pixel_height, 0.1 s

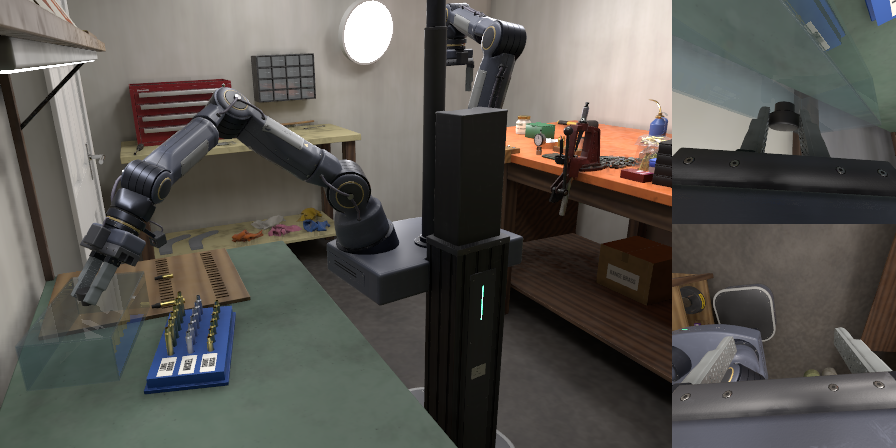R 377 139 1769, 0 100 0, 88 0 48, 110. L -444 385 828, -40 74 -54, 80 -1 -60, 31. Base. Camera 547, -1 31 95, 100 4 0

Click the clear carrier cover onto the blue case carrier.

R453088408500500500500 L106274189500500500469 B500500500
